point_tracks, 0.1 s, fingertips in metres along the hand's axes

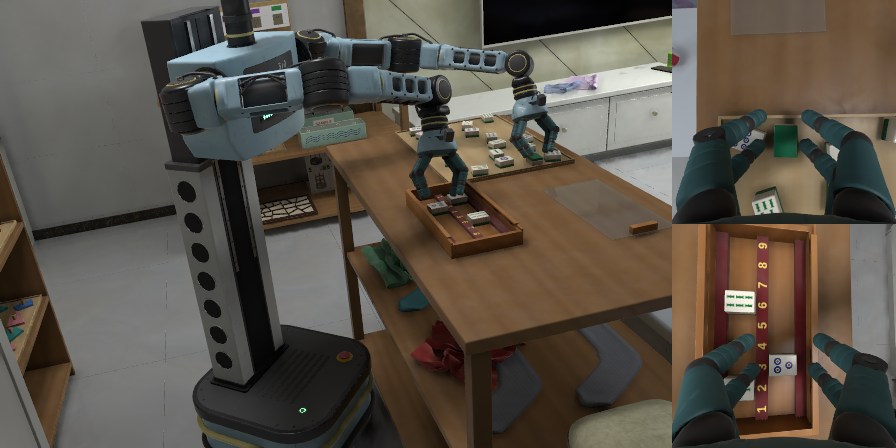R 232 -73 1472, 9 100 -1, -97 8 -21, 60, tips 19 -38 131, 19 38 131, -19 35 131, -19 -36 131. L 513 -190 1693, 21 98 0, -97 20 -11, 35, tips 19 26 131, 19 -26 131, -19 -29 130, -19 26 131. Base. Camera 648, -11 -90 -42
0: (434.7, 136.3, 1.474)
1: (456.3, 188.8, 1.481)
2: (422.5, 191.4, 1.464)
3 thumb: (0.019, -0.038, 0.131)
4 index: (0.019, 0.038, 0.131)
5 middle: (-0.019, 0.035, 0.131)
6 ring: (-0.019, -0.036, 0.131)
10: (526.6, 102.4, 1.693)
11: (526.1, 150.5, 1.690)
12: (546.4, 146.4, 1.696)
13 thumb: (0.019, 0.026, 0.131)
14 index: (0.019, -0.026, 0.131)
15 middle: (-0.019, -0.029, 0.130)
16 ring: (-0.019, 0.026, 0.131)
base: (0.000, 0.000, 0.000)

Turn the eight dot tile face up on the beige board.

0: (435.4, 131.7, 1.469)
1: (456.9, 184.5, 1.476)
2: (422.8, 186.9, 1.459)
5 middle: (-0.019, 0.037, 0.131)
6 ring: (-0.019, -0.037, 0.131)
10: (526.8, 106.8, 1.698)
11: (525.4, 154.7, 1.695)
12: (545.1, 151.2, 1.702)
13 thumb: (0.019, 0.024, 0.131)
14 index: (0.019, -0.024, 0.131)
15 middle: (-0.019, -0.026, 0.131)
16 ring: (-0.019, 0.024, 0.131)
